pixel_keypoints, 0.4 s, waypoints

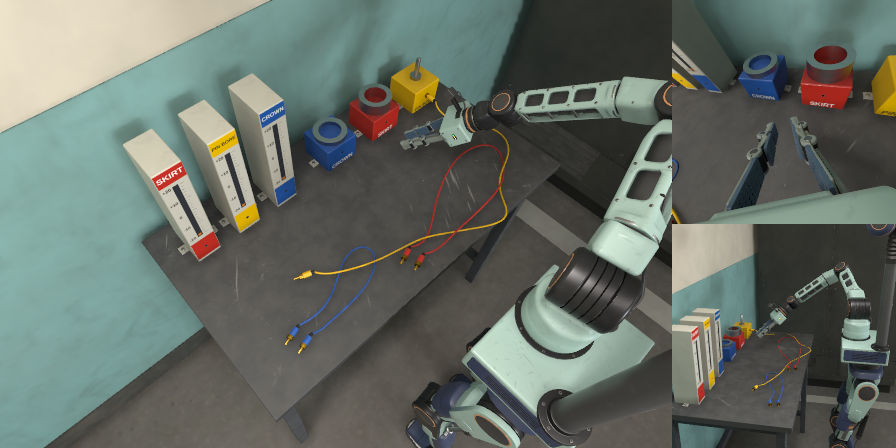R 207 -237 1243, -69 11 72, 37 -80 48, 26. Base. Camera 1054, -1 -53 -85

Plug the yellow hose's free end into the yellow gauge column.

R587404462548439452548419455 B500500500
